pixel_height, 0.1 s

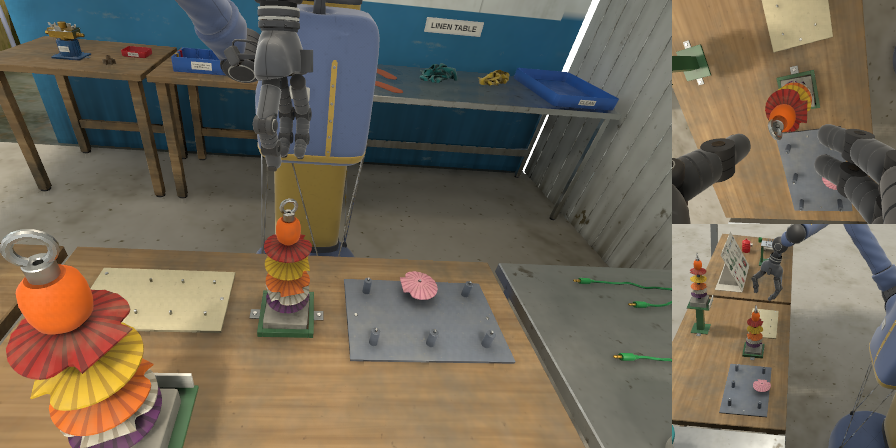R -62 281 567, 6 97 -22, 24 20 95, 60, tips 0 -42 176, 15 40 178, -15 40 178. Base. Camera 655, 5 60 80, 100 -9 0

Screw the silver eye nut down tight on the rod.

R280142376484500495501t500500500i500500500m500501500 B500500500
